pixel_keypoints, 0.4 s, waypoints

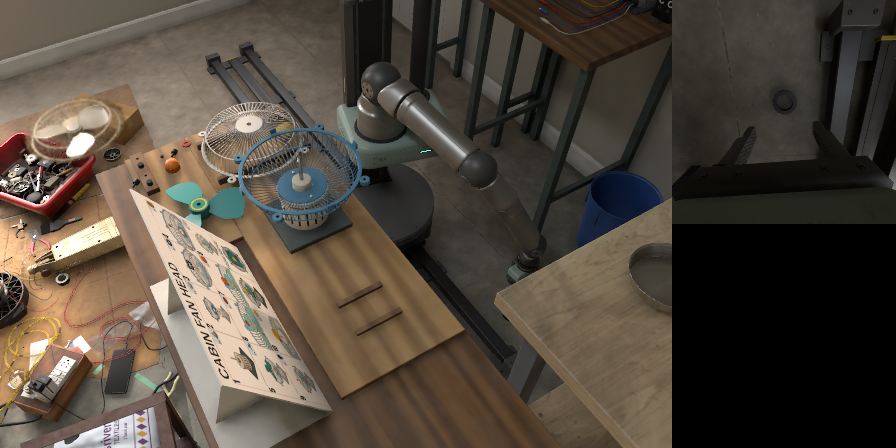R 607 209 1954, 4 66 75, -84 44 -33, 80. Base. Camera 1797, -4 -65 -76

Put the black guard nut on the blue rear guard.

R682592541686611539665632540 B500500500
